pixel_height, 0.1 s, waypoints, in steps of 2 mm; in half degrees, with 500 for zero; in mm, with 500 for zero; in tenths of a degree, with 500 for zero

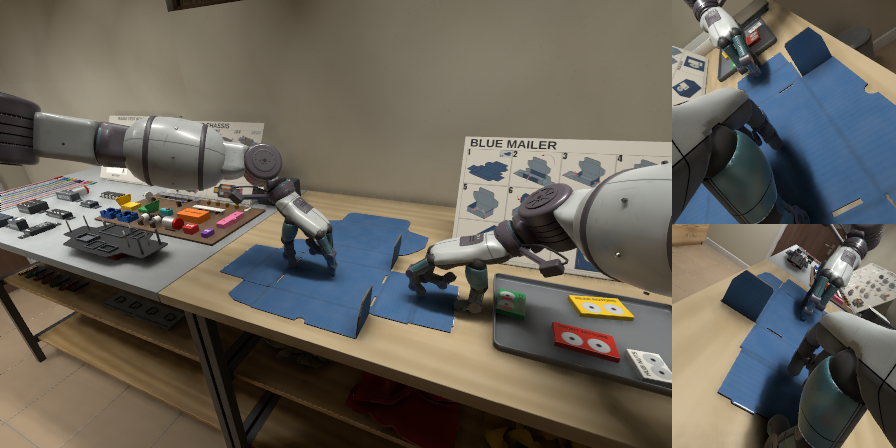R 186 418 504, -18 98 8, -89 -20 41, 34, tips 23 20 138, 24 95 139, 8 54 93. L -73 407 629, 1 100 0, -91 1 41, 55, tips 21 -7 153, 22 -109 155, 9 -54 92. Base. Camera 1279, -2 43 90, 100 4 0

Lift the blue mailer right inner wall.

R435299429500500501499t500500500i500500500m500500501 L310269429499499499501t500501500i500499500m500500499 B500500500
